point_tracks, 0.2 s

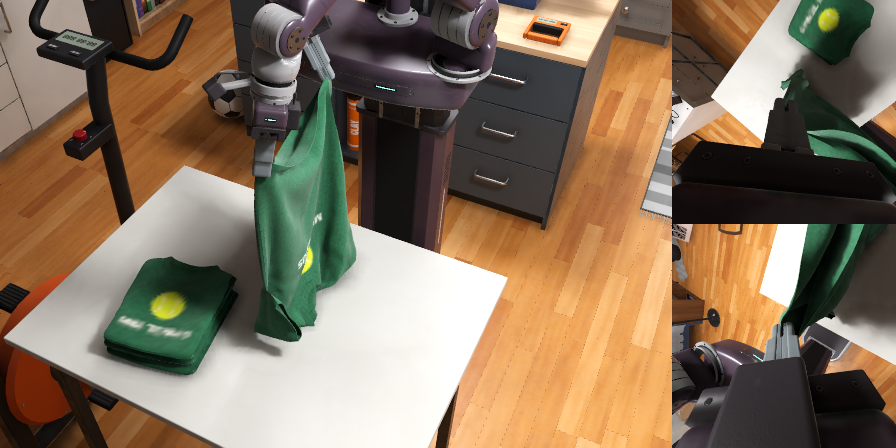R -17 -277 1355, 44 84 32, -89 39 22, 2. L -117 -90 1160, -17 82 55, -9 -57 82, 3. Base. Camera 1984, -1 -72 -69
0: (295.7, 12.9, 1.317)
1: (330.8, 70.5, 1.353)
2: (320.3, 75.7, 1.357)
10: (270.1, 97.0, 1.095)
11: (260.9, 162.6, 1.170)
12: (261.0, 169.7, 1.151)
base: (0.000, 0.000, 0.000)

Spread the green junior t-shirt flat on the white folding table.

0: (296.3, 12.6, 1.319)
1: (331.0, 70.3, 1.355)
2: (321.4, 75.0, 1.360)
10: (269.8, 96.7, 1.095)
11: (259.1, 162.6, 1.168)
12: (262.7, 169.4, 1.152)
